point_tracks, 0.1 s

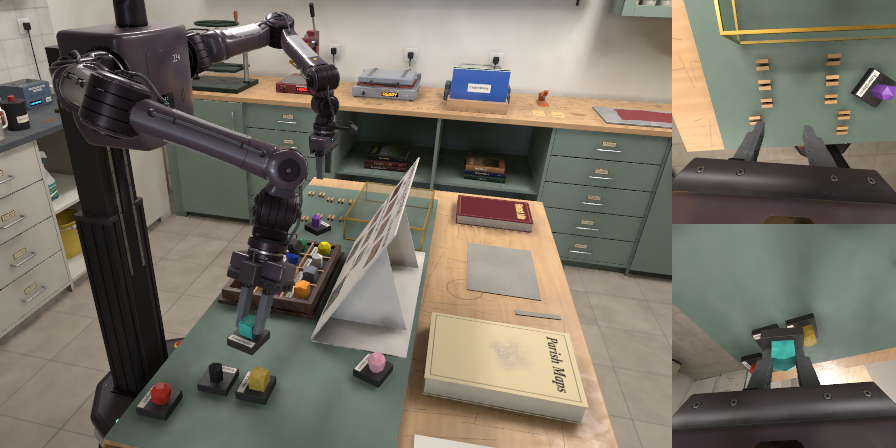R -151 177 880, -22 97 6, 88 22 -41, 27. L -36 -160 1536, -2 89 45, -39 41 -82, 50. Base. Camera 673, 2 -89 -45
0: (263.8, 257.2, 0.873)
1: (238.8, 318.9, 0.890)
2: (260.4, 327.1, 0.871)
10: (323.6, 133.2, 1.481)
11: (318.5, 174.8, 1.507)
12: (327.8, 167.4, 1.565)
base: (0.000, 0.000, 0.000)

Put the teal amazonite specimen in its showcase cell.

0: (273.9, 242.7, 0.915)
1: (250.8, 300.6, 0.934)
2: (257.7, 305.1, 0.922)
10: (323.6, 133.2, 1.482)
11: (318.5, 174.8, 1.507)
12: (327.8, 167.4, 1.565)
